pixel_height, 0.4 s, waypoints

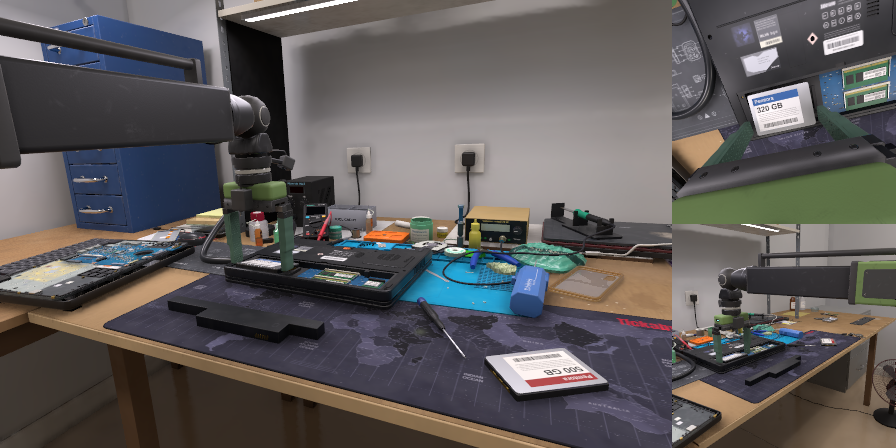R -151 222 711, 0 100 0, 87 0 -50, 110. Camera 272, -1 22 98, 100 5 0

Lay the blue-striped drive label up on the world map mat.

R260259048500500500477
